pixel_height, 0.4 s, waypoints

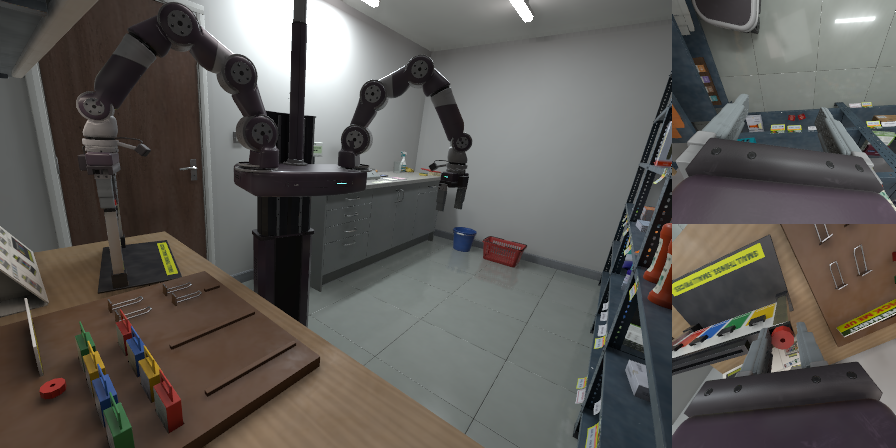R -560 195 748, 0 100 0, 44 0 -90, 36. L 426 212 1065, 0 100 0, 84 0 55, 94. Base. Camera 438, 2 28 96, 100 -7 0

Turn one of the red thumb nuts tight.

R109201243500392500500 L448205227 B500500500
